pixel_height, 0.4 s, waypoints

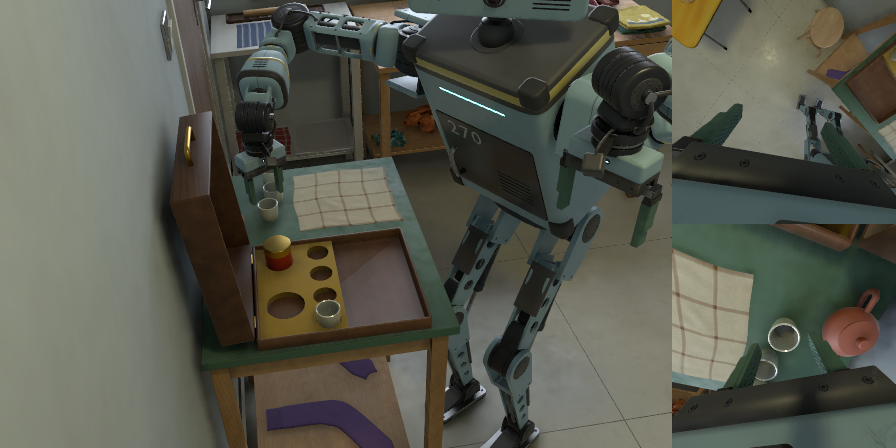R -221 919 1353, 1 100 1, -79 1 -61, 66. L 341 593 773, 0 100 0, -63 0 78, 110. Base. Camera 998, -3 60 80, 100 6 0

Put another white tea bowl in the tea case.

R267205038500500500500 L599217404 B500500500
